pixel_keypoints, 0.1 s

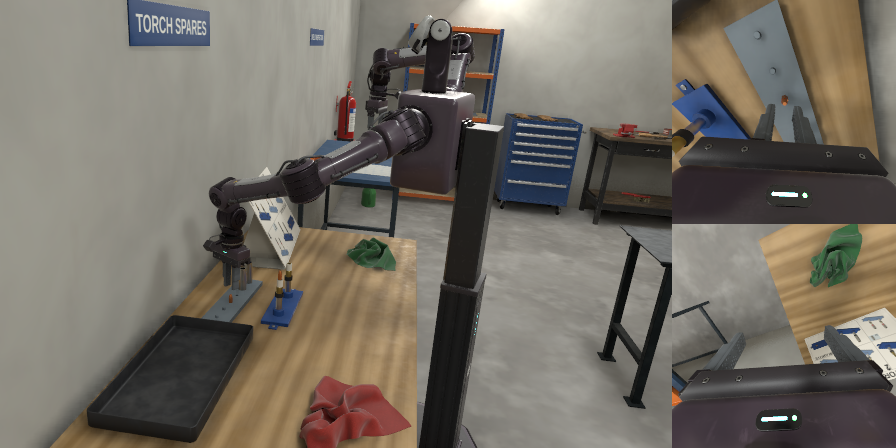R 155 -369 2176, -7 95 31, -40 26 -88, 110. L -308 175 1621, -7 95 32, -78 -25 58, 24. Base. Camera 775, 7 -95 -32

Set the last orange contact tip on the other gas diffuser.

R541314500543357500532362500 L395533502
